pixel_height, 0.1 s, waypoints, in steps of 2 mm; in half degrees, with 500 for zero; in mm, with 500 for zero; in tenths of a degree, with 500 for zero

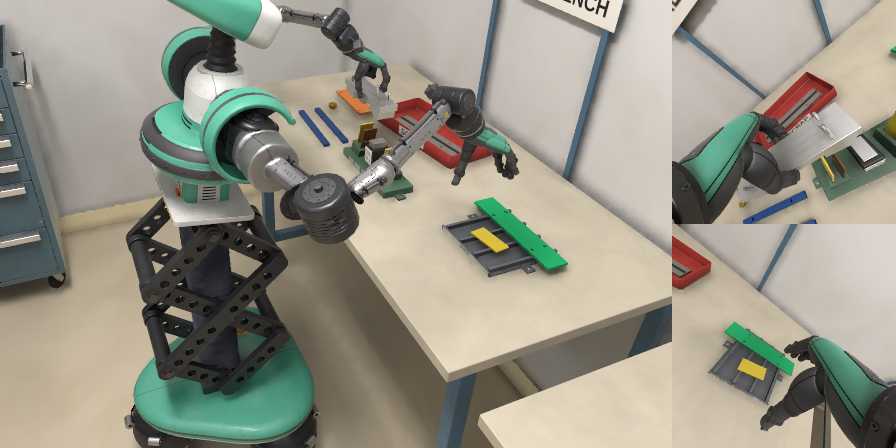R 323 681 1139, 1 100 0, 92 -1 40, 96, tips 15 -12 123, 21 106 124, 4 106 125, -13 107 122, -28 104 102. L 113 706 1614, 0 100 0, -92 0 -40, 45, tips 16 -15 125, 24 -76 126, 7 -76 125, -10 -42 56, -22 -42 51. Base. Camera 1750, 1 58 81, 100 -2 0

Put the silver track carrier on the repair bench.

R478174535500500500500 L358091498499499500485t503456484i498525494m499523492r500500500l501500500 B500500500
